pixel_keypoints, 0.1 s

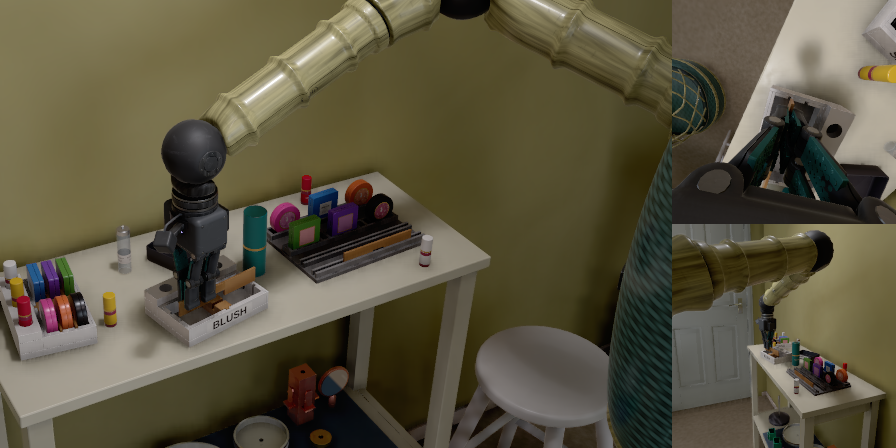R -203 99 1503, -6 85 52, -70 -41 59, 3. Base. Camera 953, 6 -85 -52

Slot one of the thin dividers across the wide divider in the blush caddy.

R360501502365609503357601501 B500500500
